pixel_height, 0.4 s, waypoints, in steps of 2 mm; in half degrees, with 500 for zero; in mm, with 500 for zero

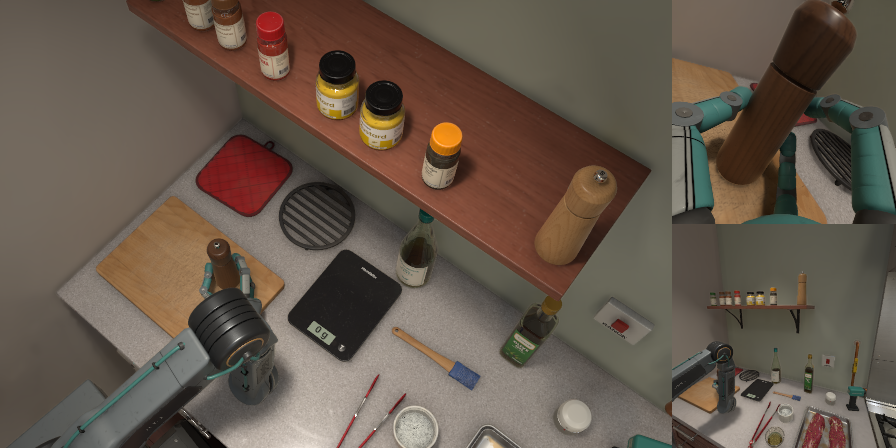R -236 1329 596, -25 -7 97, 97 0 25, 48, tips 0 -41 147, 21 16 144, -22 18 144. Camera 2341, -1 89 46, 100 1 0

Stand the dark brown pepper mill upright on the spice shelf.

R228260517500501500485t500518496i496489497m504487497
